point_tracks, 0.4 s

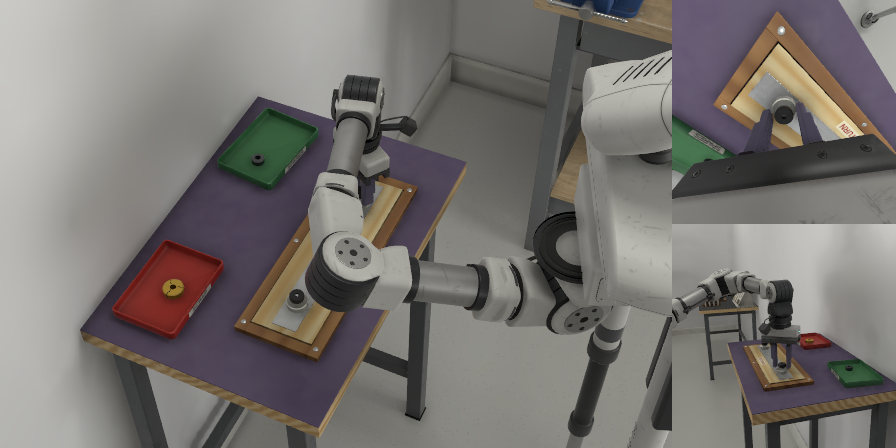R 44 -59 1970, 1 65 76, 51 65 -57, 33. Base. Camera 1496, -3 -66 -75
0: (360.0, 141.2, 1.879)
1: (352.1, 180.1, 1.985)
2: (367.8, 199.2, 1.954)
base: (0.000, 0.000, 0.000)

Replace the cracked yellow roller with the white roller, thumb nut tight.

0: (359.9, 141.3, 1.879)
1: (353.0, 185.3, 1.977)
2: (366.9, 194.1, 1.962)
